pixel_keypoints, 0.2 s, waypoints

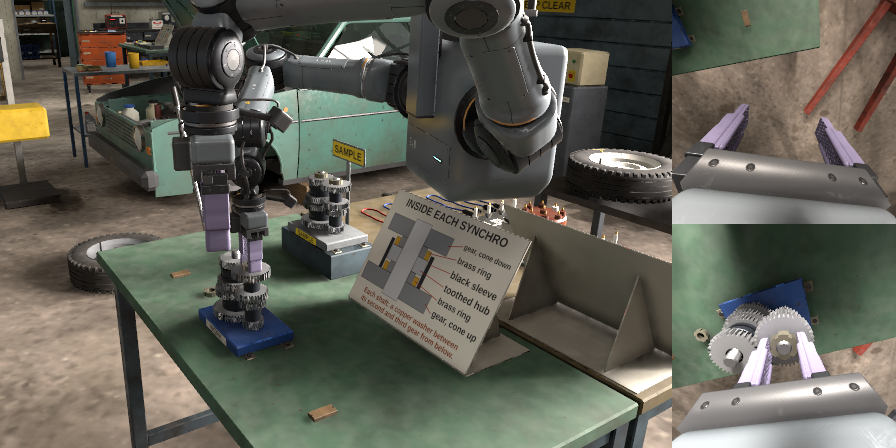R -182 82 1389, -1 94 34, 46 31 -83, 37. L -153 3 825, -1 94 34, 22 33 -92, 94. Base. Camera 732, 1 -94 -34

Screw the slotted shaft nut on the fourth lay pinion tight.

R413476499412546504417563495 L375363500 B500500500
